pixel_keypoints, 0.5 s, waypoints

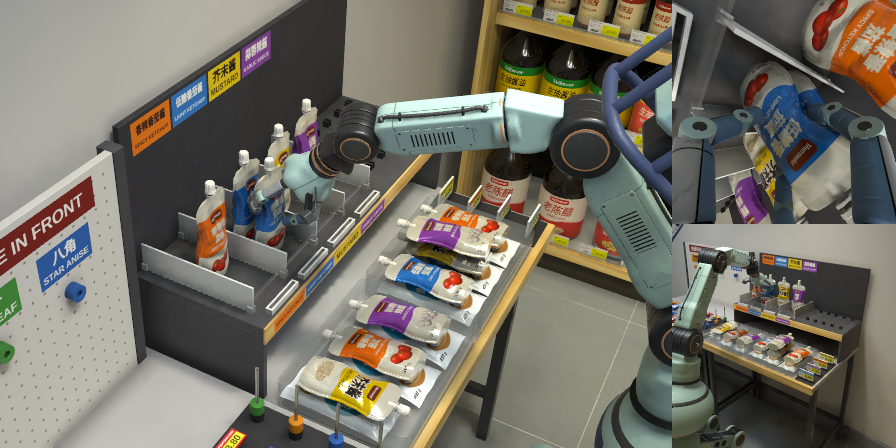R -108 -33 1617, -57 45 69, -68 -73 -9, 53, tips 0 -33 146, 31 17 147, -31 17 147. Base. Camera 1214, 4 -80 -60

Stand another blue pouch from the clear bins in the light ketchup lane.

R475411493449478493427442494t500500500i494500499m505500499 B500500500
